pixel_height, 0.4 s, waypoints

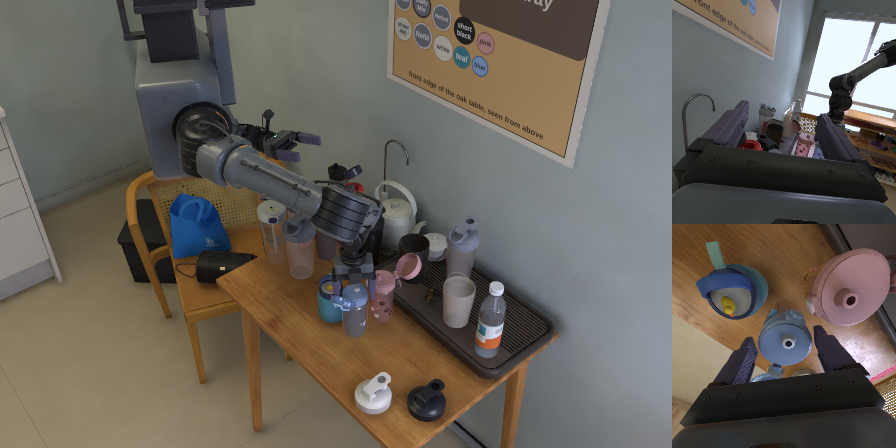R 23 1270 1310, 1 100 0, 100 -1 6, 80. L -105 1057 1691, 82 -18 -54, -55 -1 -83, 94. Base. Camera 1410, -1 62 78, 100 2 0

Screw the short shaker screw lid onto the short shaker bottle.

R354279192500503501500 L305147353500500500501 B500500500
